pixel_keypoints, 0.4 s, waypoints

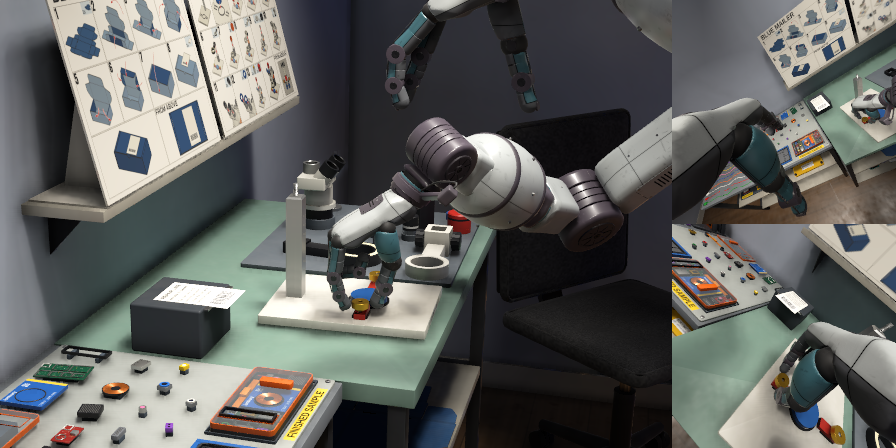R 37 111 1707, -2 95 30, -100 -1 -4, 15, tips 19 33 153, 26 82 155, 8 55 88. L 148 -148 1282, -1 95 30, 98 8 -21, 119, tips 22 14 152, 30 -130 154, 6 -130 154. Base. Camera 662, 1 -96 -30

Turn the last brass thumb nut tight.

R526495500530607500517607500t485512499i514488499m500500500 B500500500
